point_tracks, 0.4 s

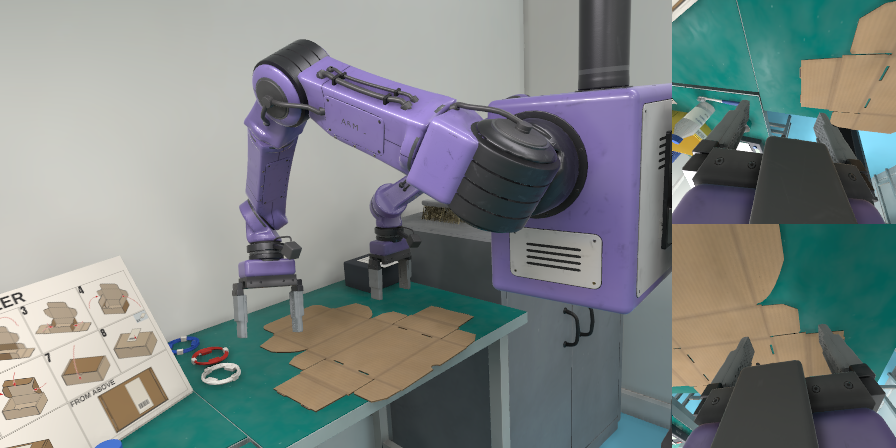R 133 156 1257, 5 98 18, 72 -16 68, 94. L -118 187 937, 8 99 -13, 89 -1 46, 94. Base. Camera 504, -9 -97 -21
0: (388.5, 239.0, 1.235)
1: (374.4, 293.6, 1.218)
2: (405.0, 282.1, 1.295)
10: (265.6, 260.6, 0.952)
11: (298.7, 324.1, 0.963)
12: (238.6, 330.3, 0.911)
base: (0.000, 0.000, 0.000)

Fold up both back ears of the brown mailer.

0: (388.5, 239.0, 1.235)
1: (374.4, 293.6, 1.218)
2: (405.0, 282.0, 1.295)
10: (286.3, 273.0, 1.014)
11: (317.3, 323.3, 1.065)
12: (269.4, 340.7, 0.997)
